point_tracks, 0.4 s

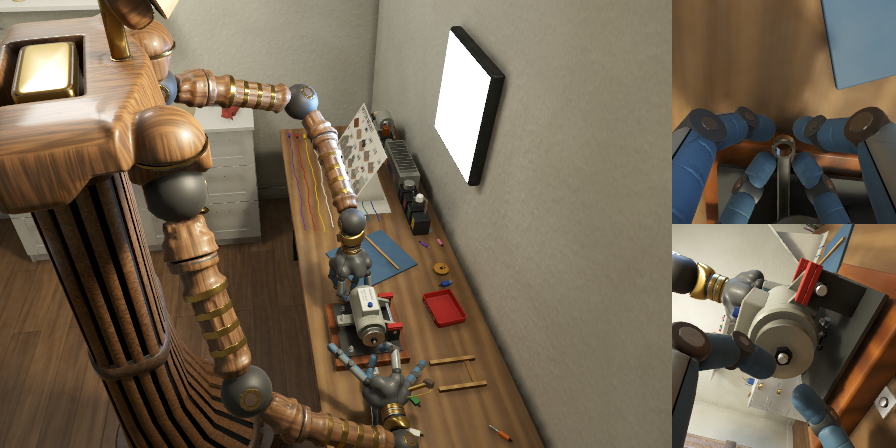R 115 353 1512, -15 -65 75, -44 72 54, 25, tips 0 -22 163, 146 0 157, 0 23 163, -146 0 158. L 44 220 1750, -1 80 60, 47 -53 71, 29, tips 0 25 179, 24 0 179, 0 -24 179, -25 0 179. Base. Camera 2166, 2 -77 -64
0: (385.9, 387.6, 1.422)
1: (380.4, 345.1, 1.500)
2: (372.6, 354.8, 1.524)
3: (0.000, -0.022, 0.163)
4: (0.146, 0.000, 0.157)
5: (0.000, 0.023, 0.163)
6: (-0.146, 0.000, 0.158)
10: (349.5, 263.3, 1.677)
11: (352.1, 286.8, 1.767)
12: (345.1, 296.2, 1.732)
13: (0.000, 0.025, 0.179)
14: (0.024, 0.000, 0.179)
15: (0.000, -0.024, 0.179)
16: (-0.025, 0.000, 0.179)
base: (0.000, 0.000, 0.000)

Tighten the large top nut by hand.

0: (386.0, 387.5, 1.422)
1: (380.4, 345.0, 1.500)
2: (372.6, 354.8, 1.524)
3: (0.000, -0.023, 0.163)
4: (0.147, 0.000, 0.158)
5: (0.000, 0.022, 0.163)
6: (-0.145, 0.000, 0.158)
10: (349.7, 263.5, 1.678)
11: (351.3, 288.1, 1.763)
12: (346.1, 295.2, 1.737)
13: (0.000, 0.016, 0.179)
14: (0.017, 0.000, 0.179)
15: (0.000, -0.021, 0.179)
16: (-0.023, 0.000, 0.178)
